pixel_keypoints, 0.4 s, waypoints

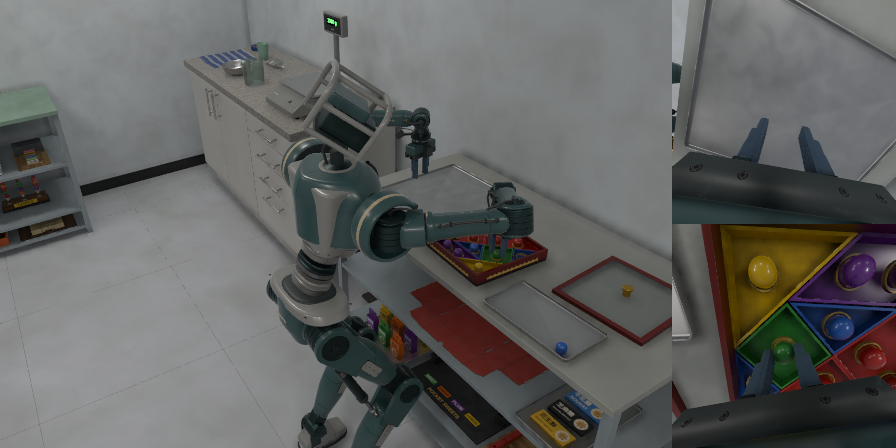R 508 85 1894, 6 86 51, -68 -34 65, 28. L 305 -186 2181, 5 85 52, 75 -38 54, 43. Base. Camera 1118, -5 -85 -52

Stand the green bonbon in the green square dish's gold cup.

R662492501667545500652536503 B500500500
